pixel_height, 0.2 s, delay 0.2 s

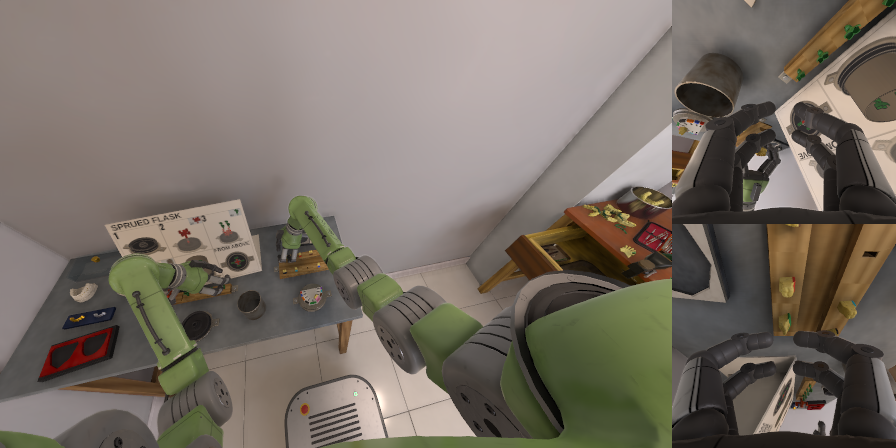R -204 743 461, -40 91 -11, 27 0 -96, 19, tips 18 -18 130, 18 17 131, -18 17 130, -18 -17 130. L -375 668 324, 24 89 39, -81 -4 59, 19, tips 18 18 146, 18 -17 146, -18 -18 146, -18 18 146. Base. Camera 789, 0 77 64, 100 0 0

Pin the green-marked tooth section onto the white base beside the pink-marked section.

R283256029501506500499t500499500i500500500m500500499r500500500 L218278121500500500501t500500500i500500500m500500500r500500500 B500500500
